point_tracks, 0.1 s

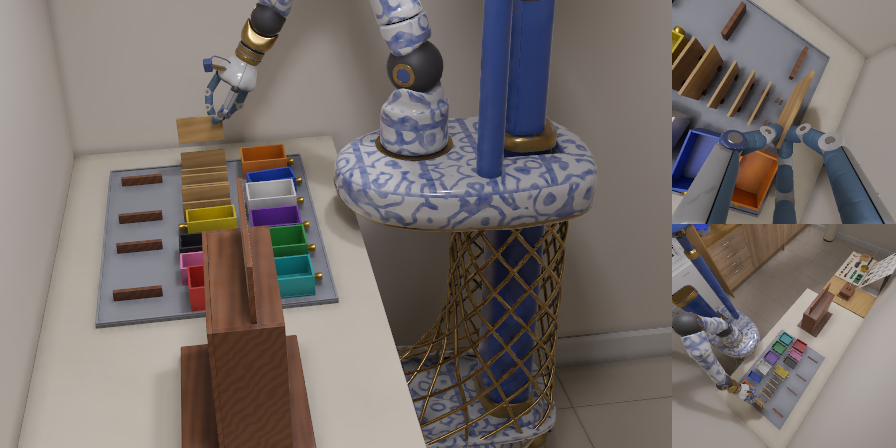R -263 -236 2248, -48 79 38, -15 -50 85, 1, tips 0 -10 146, 5 5 144, -6 5 144. Base. Camera 1871, -3 -86 -50
0: (239.6, 69.3, 2.203)
1: (215.4, 117.6, 2.239)
2: (215.0, 113.7, 2.257)
3: (0.000, -0.010, 0.146)
4: (0.005, 0.005, 0.144)
5: (-0.006, 0.005, 0.144)
base: (0.000, 0.000, 0.000)

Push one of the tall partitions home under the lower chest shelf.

0: (239.8, 69.4, 2.202)
1: (215.7, 118.8, 2.233)
2: (215.0, 112.6, 2.262)
3: (0.000, 0.012, 0.133)
4: (-0.012, -0.012, 0.129)
5: (0.011, -0.011, 0.129)
base: (-0.009, 0.008, 0.000)
